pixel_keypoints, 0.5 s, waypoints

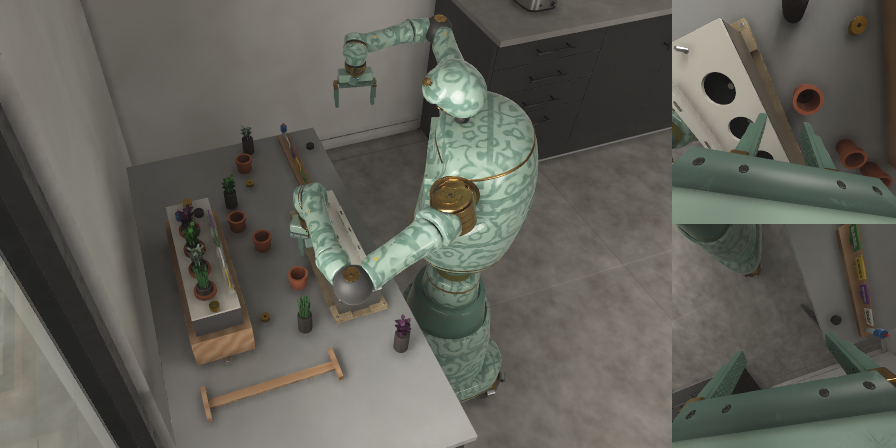R 63 -414 2073, 0 69 72, -99 10 -9, 110. L -65 81 1728, 0 70 71, -97 -18 18, 48. Base. Camera 1438, 0 -69 -72

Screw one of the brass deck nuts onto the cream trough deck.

R518271500 L457520483448571474470557494 B500500500
